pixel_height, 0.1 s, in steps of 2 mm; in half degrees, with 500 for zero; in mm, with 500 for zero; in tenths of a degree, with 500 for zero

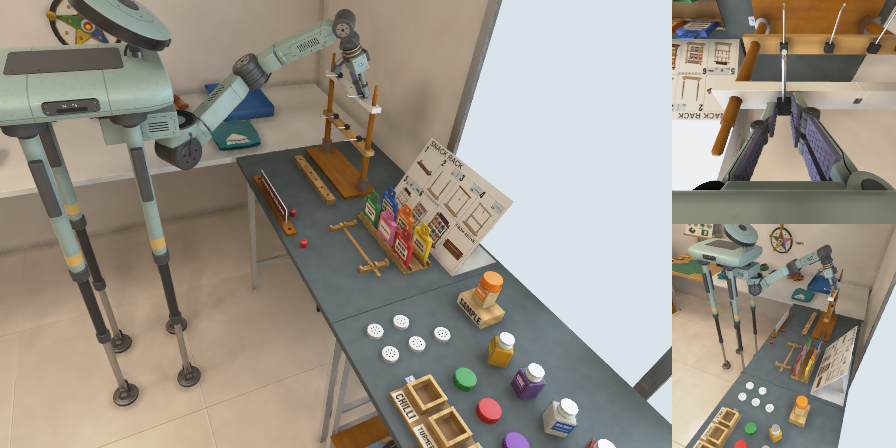R 153 578 1488, 38 90 19, -43 0 90, 17. Base. Camera 1772, 6 62 78, 100 -9 0

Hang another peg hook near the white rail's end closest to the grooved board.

R363090596500500500483 B500500500
